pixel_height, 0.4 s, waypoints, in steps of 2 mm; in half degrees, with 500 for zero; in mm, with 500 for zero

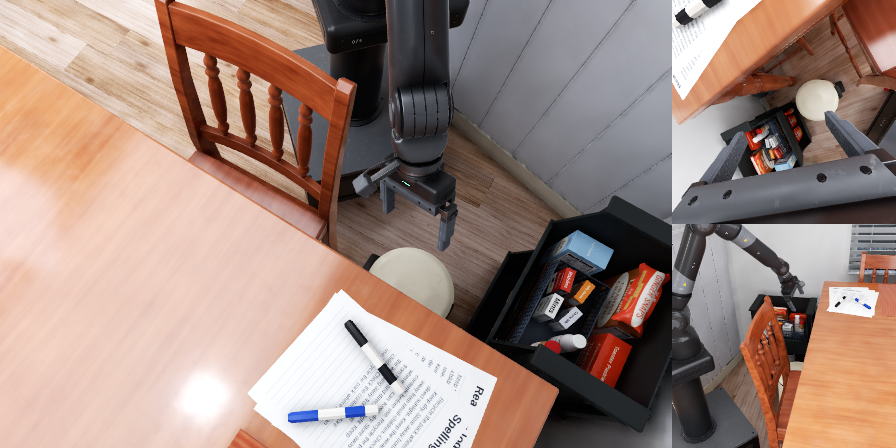R 132 743 245, 9 91 -41, -66 36 65, 110. Camera 1667, 0 95 31, 100 0 0

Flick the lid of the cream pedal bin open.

R419233405489530491500
